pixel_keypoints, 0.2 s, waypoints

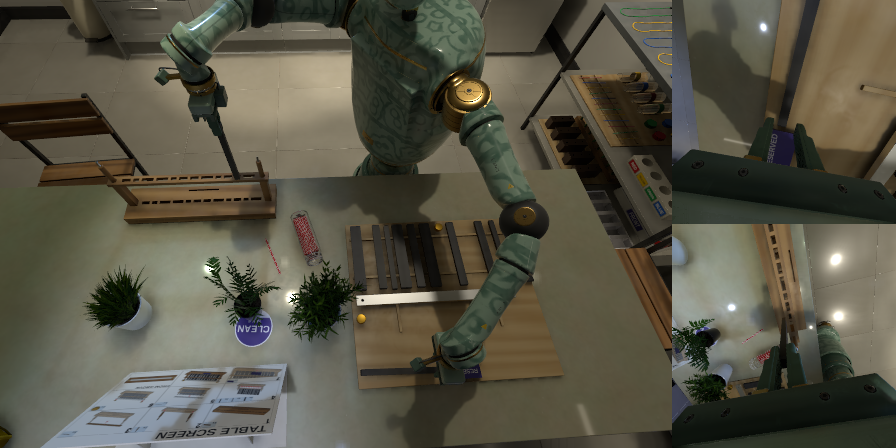R -294 -237 840, -2 49 87, -6 -87 49, 9. L 262 369 878, 0 55 83, -3 -83 55, 29. Base. Camera 1013, 2 -48 -88

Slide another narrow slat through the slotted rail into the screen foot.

R367291515382356515383348510 L610699527596699524598729524 B500500500
